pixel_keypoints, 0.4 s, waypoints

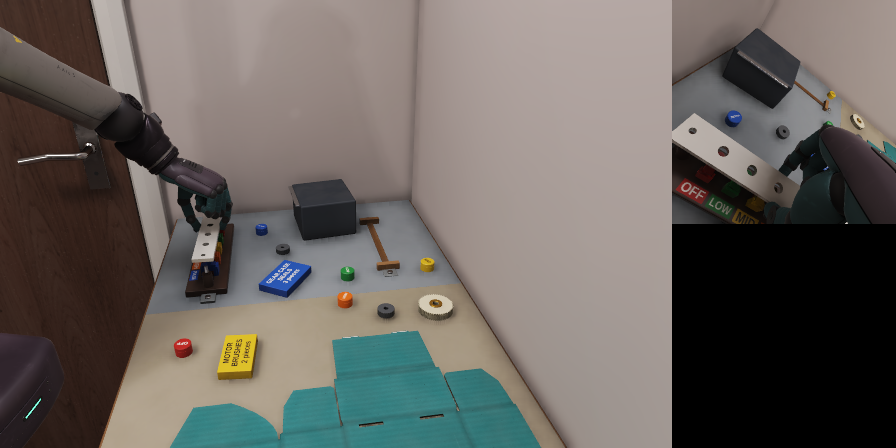R -228 0 921, 2 89 46, 99 -7 10, 17, tips 15 25 124, 15 68 125, 6 45 62, -10 43 56, -22 42 51. Base. Camera 483, -3 -89 -45

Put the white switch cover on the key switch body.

R365414505369508506380505504t502514496i502487496m500500500r500499500l501499500 B500500500
